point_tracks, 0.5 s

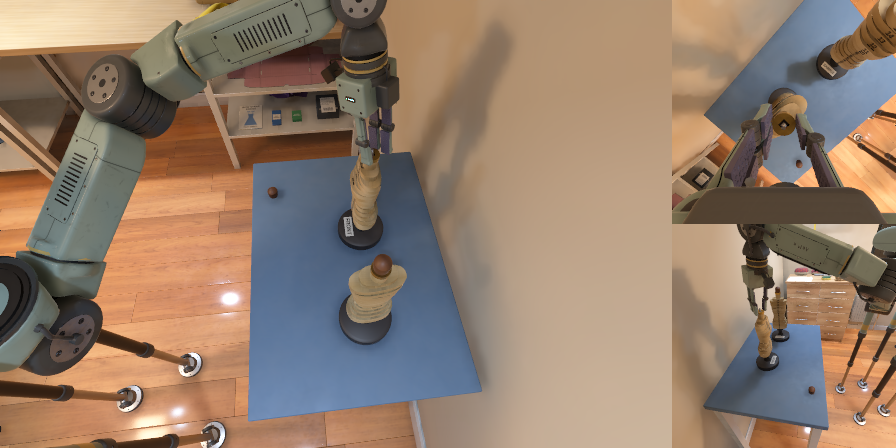R 67 -135 587, 16 62 77, -63 66 -40, 30. Base. Camera 1518, 1 -51 -86
0: (366.7, 84.4, 0.494)
1: (380.7, 139.9, 0.596)
2: (364.4, 155.7, 0.577)
base: (0.000, 0.000, 0.000)

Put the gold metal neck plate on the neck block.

0: (366.5, 85.4, 0.496)
1: (382.7, 138.3, 0.601)
2: (361.8, 158.7, 0.575)
